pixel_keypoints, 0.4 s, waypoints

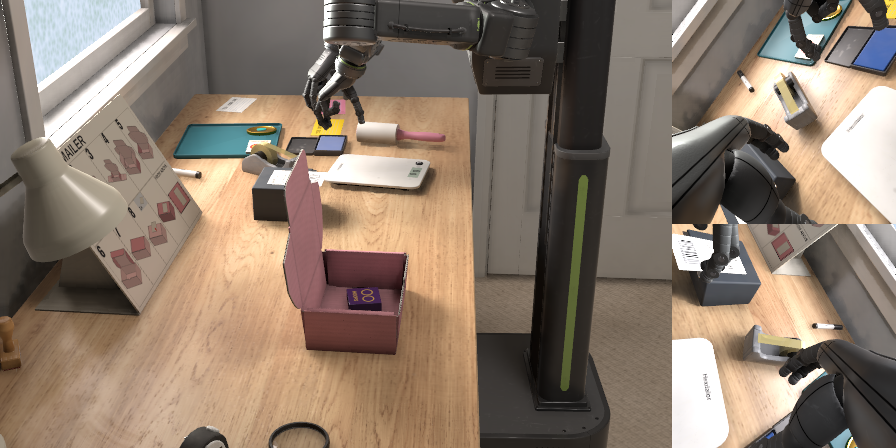R -14 -283 2204, 22 85 48, -90 36 -23, 66, tips 13 0 104, 20 79 106, 5 79 106, -8 34 55, -18 33 50. L 16 -220 2044, 25 91 32, 89 -8 -46, 68, tips 12 1 104, 20 -79 105, 5 -80 105, -8 -34 55, -18 -33 50. Base. Camera 1590, -2 -90 -43

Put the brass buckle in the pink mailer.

R481244500509308500478324500t500500500i500500500m500501500r500500500l500500499 L493265500524342501490350499t500500500i500500500m500500500l500500499 B527404509
